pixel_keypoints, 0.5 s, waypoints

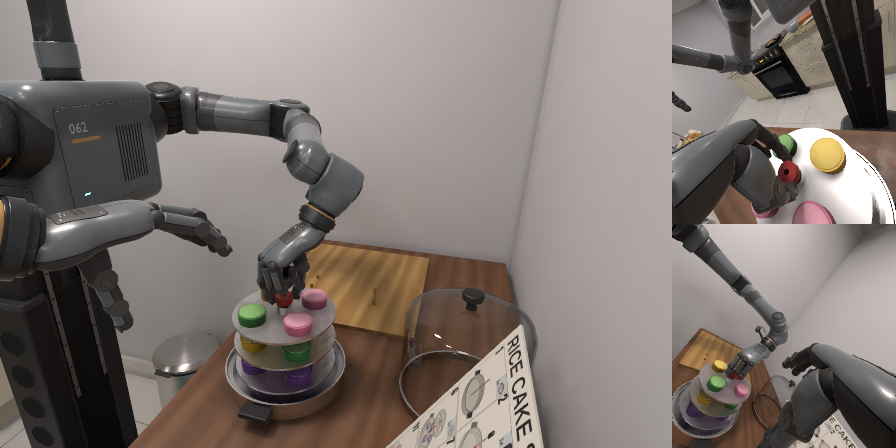R -186 59 440, 34 68 65, 61 -68 41, 96, tips 17 -13 122, 29 106 123, 6 107 125, -18 107 121. L -91 125 706, 2 94 35, 86 -19 48, 12, tips 16 -26 123, 25 -66 125, 6 -45 64, -13 -42 57. Base. Camera 544, 1 -94 -35

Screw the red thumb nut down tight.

R251460500288639500369523500 L442509500452604487441602516t503488497i499516495m500500500r500499499 B500500500
